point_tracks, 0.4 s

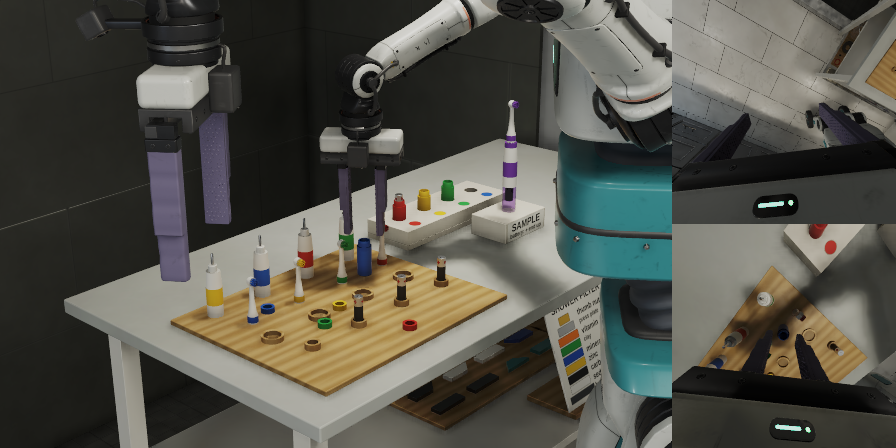R 47 3 1863, 4 91 42, 98 4 -19, 43. L -127 12 1027, 2 93 36, 17 -36 92, 128. Base. Camera 769, -2 -93 -36
0: (361.2, 157.8, 1.813)
1: (344.9, 224.3, 1.869)
2: (381.9, 226.0, 1.857)
10: (187.7, 109.2, 0.984)
11: (218.0, 208.3, 1.095)
12: (172.6, 267.9, 0.959)
base: (0.000, 0.000, 0.000)

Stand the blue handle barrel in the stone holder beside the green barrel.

0: (361.7, 159.3, 1.814)
1: (344.7, 225.5, 1.870)
2: (381.8, 227.5, 1.858)
10: (188.0, 109.5, 0.984)
11: (218.3, 208.5, 1.095)
12: (173.0, 268.3, 0.959)
